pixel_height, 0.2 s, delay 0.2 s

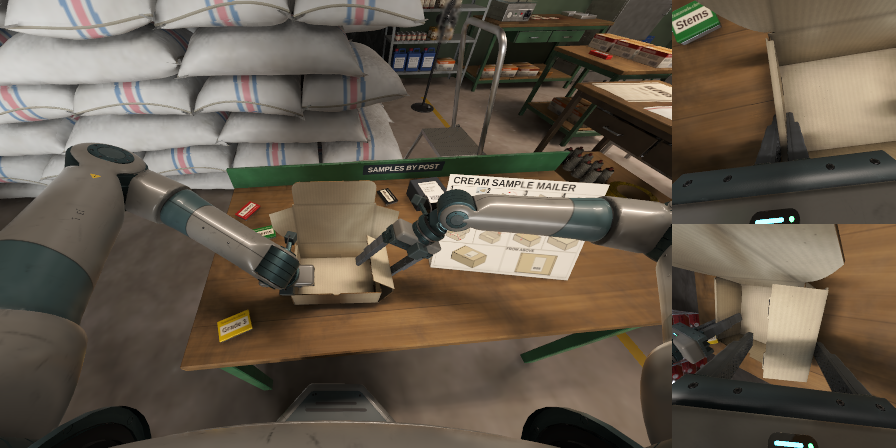R 112 568 339, -54 84 -1, 84 54 2, 105. L -121 652 328, -1 94 34, 100 0 3, 9. Base. Head 0 49. Camera 673, 0 75 66, 100 0 0

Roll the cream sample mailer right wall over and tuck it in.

R372265103500500500472 L296282021500500500498 B500500500 E499500
